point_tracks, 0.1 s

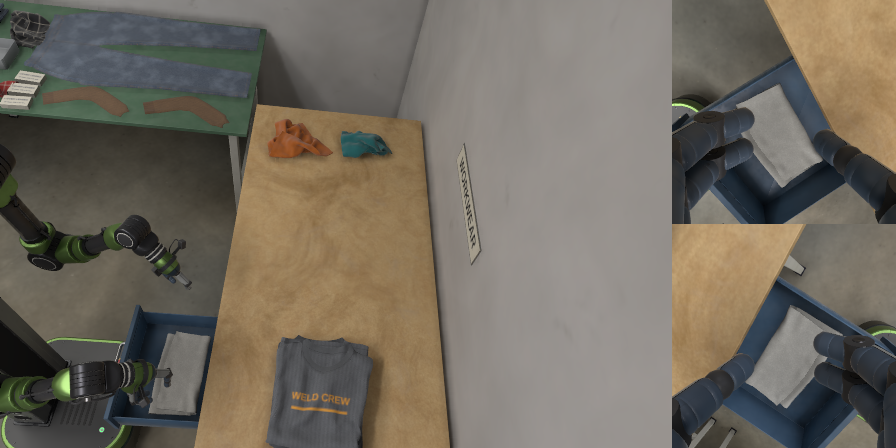R -487 450 1345, 14 56 81, -83 52 -22, 40, tips 0 -29 145, 12 28 146, -12 28 146. L -478 178 1531, 14 56 81, 80 42 -43, 40, tips 0 29 145, 12 -28 147, -12 -28 146. Base. Camera 2432, 10 -56 -82
0: (135.0, 375.0, 1.247)
1: (165.7, 382.3, 1.351)
2: (145.6, 395.5, 1.338)
3: (0.000, -0.029, 0.145)
4: (0.012, 0.028, 0.146)
5: (-0.012, 0.028, 0.146)
10: (163.8, 261.0, 1.434)
11: (186.7, 285.2, 1.518)
12: (173.9, 275.9, 1.544)
13: (0.000, 0.029, 0.145)
14: (0.012, -0.028, 0.147)
15: (-0.012, -0.028, 0.146)
base: (0.000, 0.000, 0.000)

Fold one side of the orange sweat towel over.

0: (134.7, 375.5, 1.246)
1: (165.4, 382.8, 1.351)
2: (145.2, 396.0, 1.337)
5: (-0.012, 0.029, 0.146)
10: (163.5, 261.4, 1.432)
11: (186.5, 285.5, 1.517)
12: (173.6, 276.2, 1.543)
14: (0.012, -0.028, 0.146)
base: (0.000, 0.005, 0.000)
